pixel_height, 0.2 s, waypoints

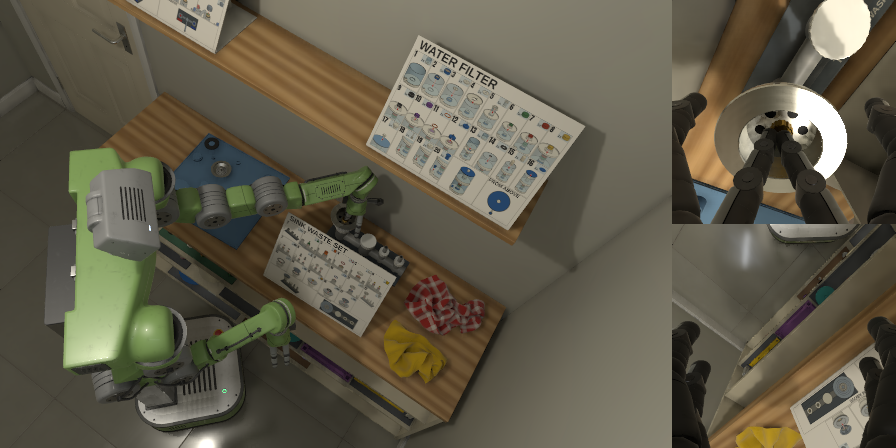R 1 1574 414, 1 100 0, -20 0 98, 126, tips 18 -74 147, 18 74 147, -18 74 147, -18 -74 147. L 247 1607 879, 0 100 1, -4 1 -100, 124, tips 18 71 147, 18 -69 147, -18 -12 156, -18 -1 153. Base. Camera 1775, 10 88 46, 99 -12 0

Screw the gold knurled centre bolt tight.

R278338200500500500500i500500500m500500500 L351216166499501500501t500500500i500500500m500507499r500500500 B500500500
